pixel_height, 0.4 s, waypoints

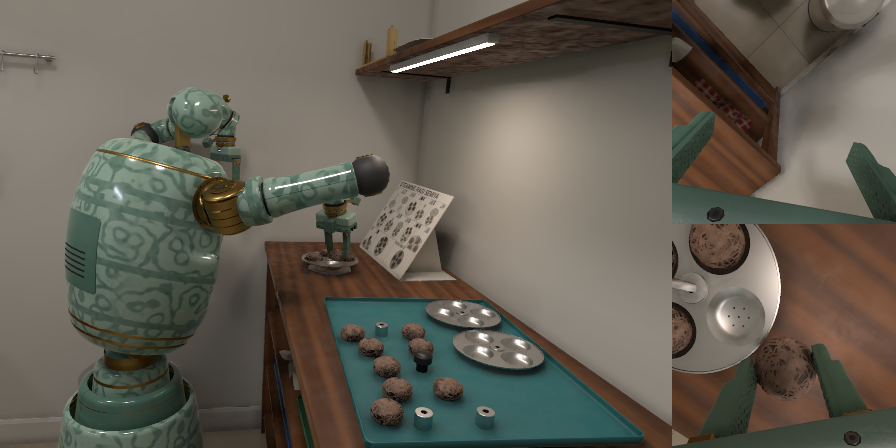R 30 358 1409, 13 97 20, 85 -1 -52, 46. L -363 209 1661, 0 100 0, -73 0 69, 110. Base. Camera 450, 1 19 98, 100 -6 0

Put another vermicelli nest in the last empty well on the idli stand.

R334247093501499500496 L224181241500500500500 B500500500
